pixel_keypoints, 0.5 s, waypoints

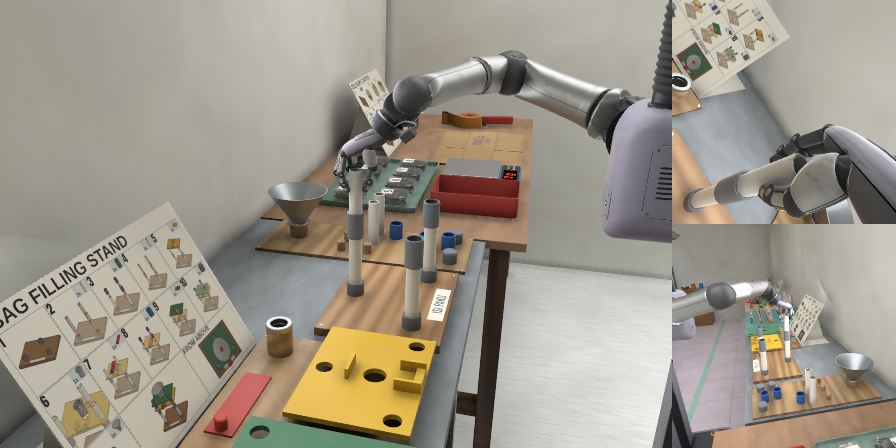R 38 -73 1202, -2 92 38, -99 -6 11, 19, tips 13 23 104, 20 55 105, 5 54 105, -8 36 47. Base. Camera 617, -1 -93 -37

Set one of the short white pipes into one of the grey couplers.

R520335493530428493507426494t500497500i500503500m500503500r500500500 B500500500
